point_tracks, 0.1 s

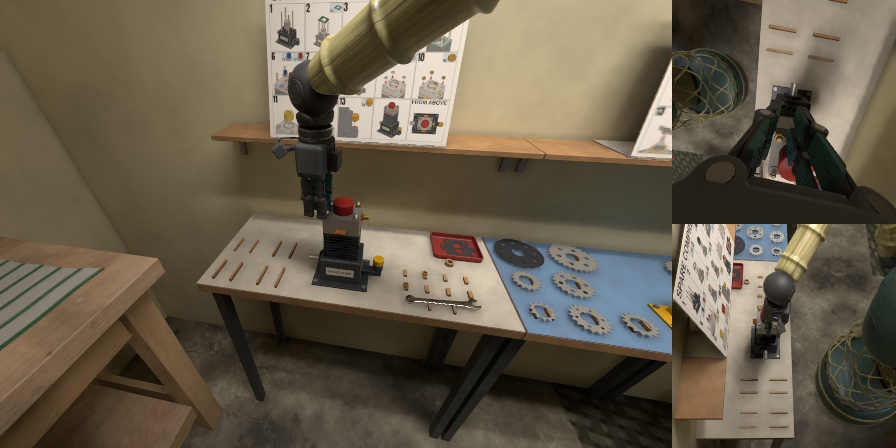R -40 -39 563, -1 82 57, 31 -54 78, 19. Camera 509, 0 -82 -57
0: (315.1, 152.6, 0.494)
1: (313.6, 210.1, 0.547)
2: (320.1, 201.3, 0.578)

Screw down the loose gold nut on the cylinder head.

0: (314.9, 154.1, 0.487)
1: (317.3, 213.6, 0.536)
2: (316.2, 202.3, 0.575)
